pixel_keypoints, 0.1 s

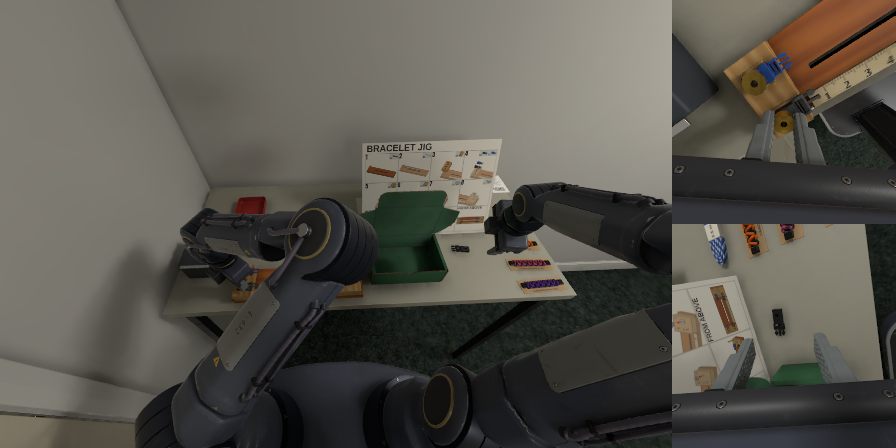R 401 38 659, 17 34 93, -12 94 -32, 59. L -254 156 675, 1 64 77, 82 44 -37, 19. Base. Head -3 50. Camera 688, 0 -64 -77

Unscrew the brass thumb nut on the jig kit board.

R676497500 L388550500407587510399586491
